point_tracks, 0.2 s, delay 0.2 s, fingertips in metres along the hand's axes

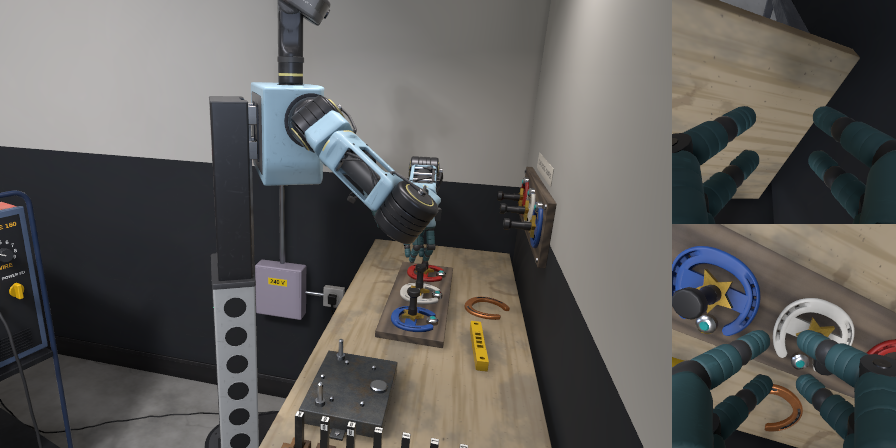R 209 79 1262, -3 95 31, -17 -31 94, 18, tips 19 -17 131, 19 17 131, -19 17 131, -19 -17 131. L 164 -17 1707, 34 84 42, -9 -41 91, 38, tips 19 27 131, 19 -27 131, -19 -27 131, -19 27 131. Base. Camera 609, 3 -95 -30
0: (419.7, 208.9, 1.225)
1: (418.5, 256.3, 1.244)
2: (413.8, 250.9, 1.279)
3 thumb: (0.019, -0.017, 0.131)
4 index: (0.019, 0.017, 0.131)
5 middle: (-0.019, 0.017, 0.131)
6 ring: (-0.019, -0.017, 0.131)
10: (371.2, 188.3, 1.657)
11: (380.5, 214.9, 1.734)
12: (383.5, 221.7, 1.681)
13 thumb: (0.019, 0.027, 0.131)
14 index: (0.019, -0.027, 0.131)
15 middle: (-0.019, -0.027, 0.131)
16 ring: (-0.019, 0.027, 0.131)
base: (0.000, 0.000, 0.000)

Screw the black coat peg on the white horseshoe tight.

0: (422.1, 206.4, 1.247)
1: (425.3, 251.8, 1.275)
2: (411.4, 249.2, 1.291)
10: (371.3, 188.3, 1.657)
11: (380.5, 214.9, 1.733)
12: (383.5, 221.7, 1.681)
13 thumb: (0.019, 0.027, 0.130)
15 middle: (-0.019, -0.026, 0.131)
16 ring: (-0.019, 0.026, 0.131)
